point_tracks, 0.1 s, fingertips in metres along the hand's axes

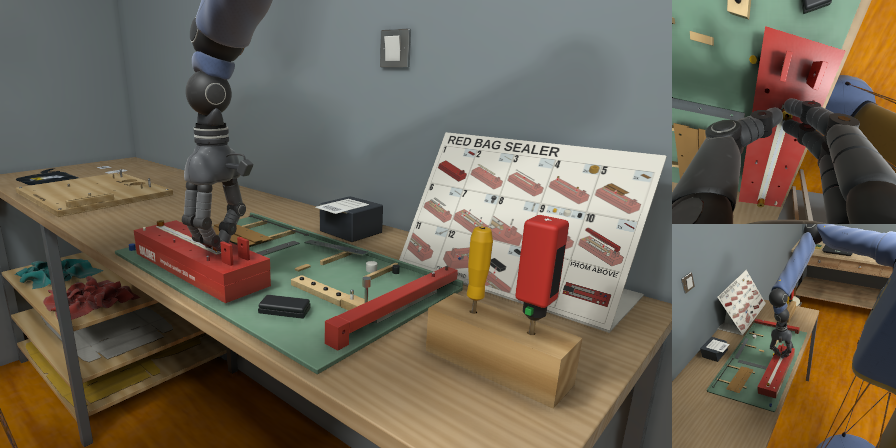R -221 26 940, -1 96 29, -55 24 -80, 0, tips 0 -13 177, 15 9 177, -15 9 177. Camera 406, 0 -95 -30
0: (213.1, 174.0, 0.905)
1: (221.0, 235.6, 0.948)
2: (213.1, 238.4, 0.932)
3 thumb: (0.000, -0.013, 0.177)
4 index: (0.015, 0.009, 0.177)
5 middle: (-0.015, 0.009, 0.177)

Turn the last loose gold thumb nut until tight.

0: (213.4, 174.3, 0.904)
1: (222.8, 236.5, 0.944)
2: (212.3, 238.2, 0.934)
3 thumb: (0.000, -0.009, 0.175)
4 index: (0.015, 0.008, 0.177)
5 middle: (-0.015, 0.007, 0.177)
